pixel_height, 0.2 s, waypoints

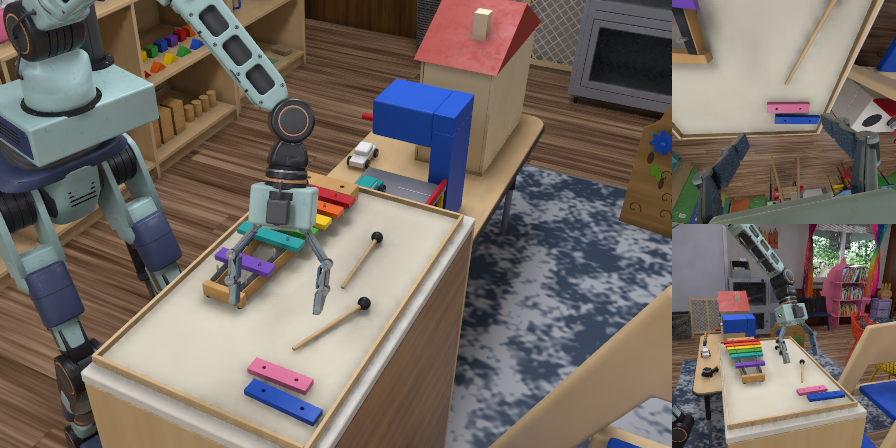R -92 767 868, -9 88 -47, 99 2 -15, 119. Camera 888, 0 58 81, 100 0 0

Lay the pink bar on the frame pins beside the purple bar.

R276328103499518499500
